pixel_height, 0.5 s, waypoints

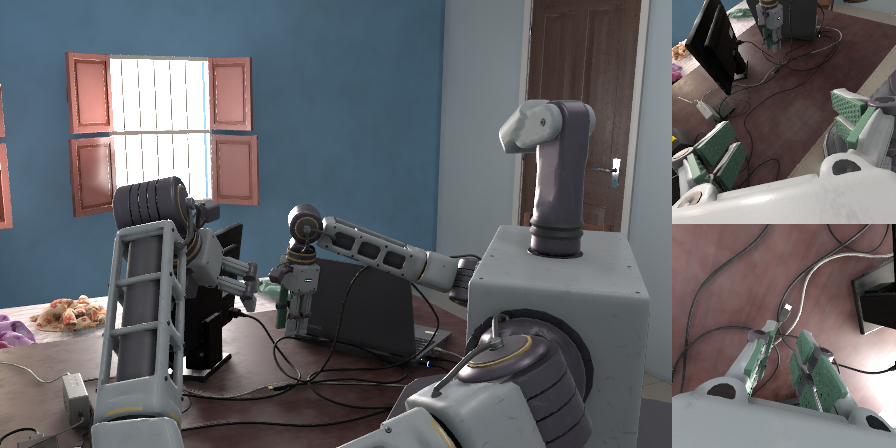R -95 504 1412, -14 99 6, -55 -13 82, 29. L -179 294 941, 15 67 72, 99 -4 -16, 112. Camera 668, 0 19 98, 100 -1 0

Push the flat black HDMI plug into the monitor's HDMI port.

R287356085485522496500 L212295374
